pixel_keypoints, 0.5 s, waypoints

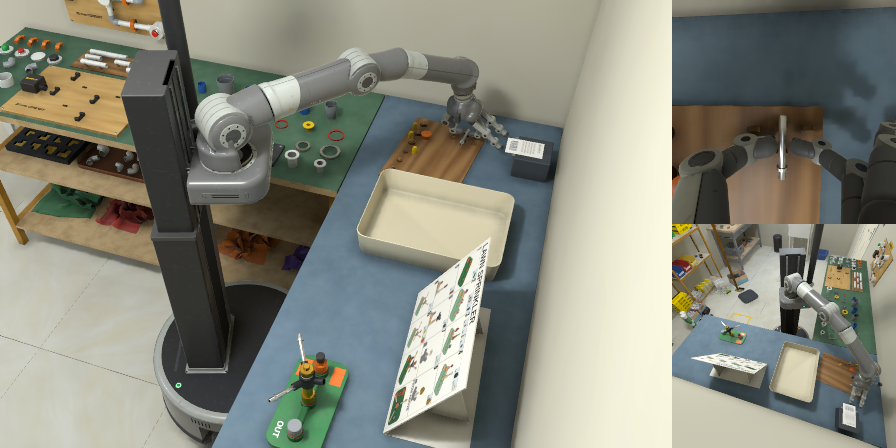R 435 -300 2248, 20 56 80, 87 27 -41, 14, tips 0 -20 158, 30 122 159, 0 17 161, -30 124 157. Base. Camera 1413, 0 -70 -71

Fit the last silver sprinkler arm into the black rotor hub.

R626329502624365501631367502t500504500i500503498m500494500r500500500 B500500500
